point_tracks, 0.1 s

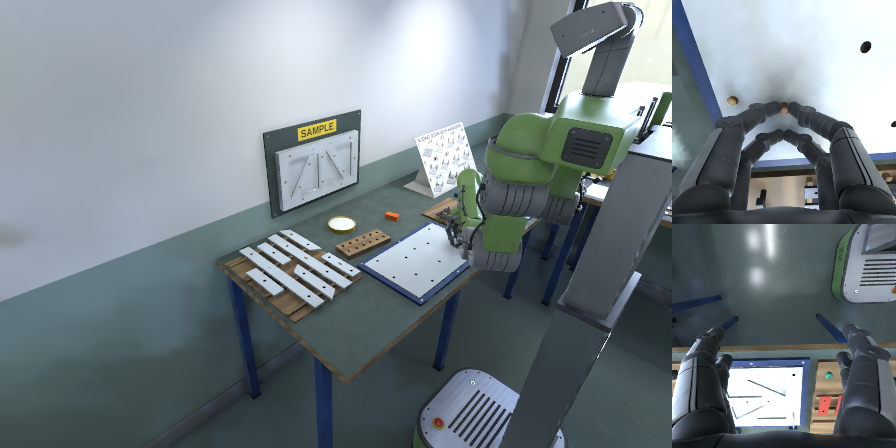R 914 -87 1472, 0 86 51, -73 35 -59, 126, tips 18 -74 147, 18 74 147, -18 74 147, -18 -74 147. L 467 68 1405, 0 86 51, -60 -41 69, 5, tips 18 11 147, 18 -11 147, -18 -6 146, -18 7 146. Base. Camera 809, 0 -86 -51
0: (573.3, 173.5, 1.410)
1: (570.0, 195.8, 1.514)
2: (556.5, 207.3, 1.429)
3: (0.018, -0.074, 0.147)
4: (0.018, 0.074, 0.147)
5: (-0.018, 0.074, 0.147)
6: (-0.018, -0.074, 0.147)
10: (462.9, 213.5, 1.343)
11: (454.5, 239.5, 1.413)
12: (459.9, 242.4, 1.396)
13: (0.018, 0.011, 0.147)
14: (0.018, -0.011, 0.147)
15: (-0.018, -0.006, 0.146)
16: (-0.018, 0.007, 0.146)
base: (0.000, 0.000, 0.000)

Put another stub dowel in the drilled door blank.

0: (573.3, 173.5, 1.411)
1: (569.9, 195.8, 1.515)
2: (556.5, 207.3, 1.429)
10: (462.8, 213.7, 1.344)
11: (455.0, 239.9, 1.412)
12: (459.3, 242.2, 1.398)
13: (0.018, 0.009, 0.146)
14: (0.018, -0.007, 0.145)
15: (-0.018, -0.005, 0.145)
16: (-0.018, 0.005, 0.145)
